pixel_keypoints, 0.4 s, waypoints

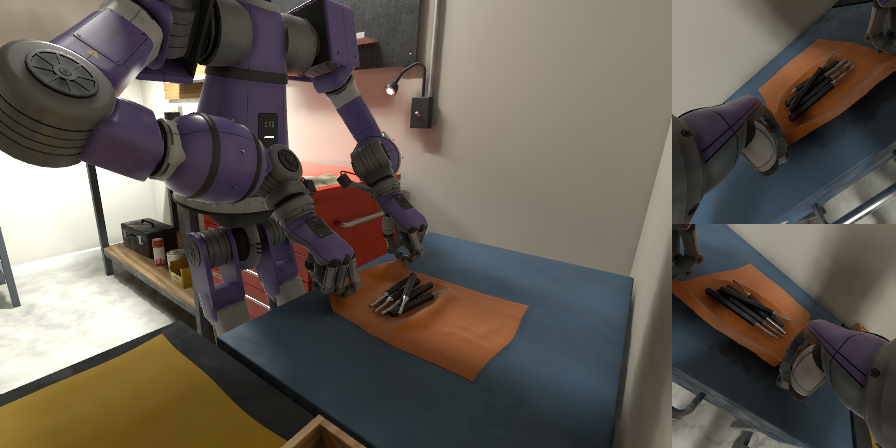R -9 119 587, -1 96 28, 80 18 -57, 0, tips 19 44 106, 20 58 106, 7 45 63, -10 43 56. L 131 76 737, -2 96 29, -69 -22 69, 0, tips 17 -46 105, 18 -59 106, 7 -45 63, -10 -43 56. Base. Camera 1156, 1 -96 -28

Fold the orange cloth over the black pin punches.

R498491483492596485502600485t501510493i501491496m500499501r500500500 L571460486562545488570549487t502491494i502508496m500500500r500500500 B500500500
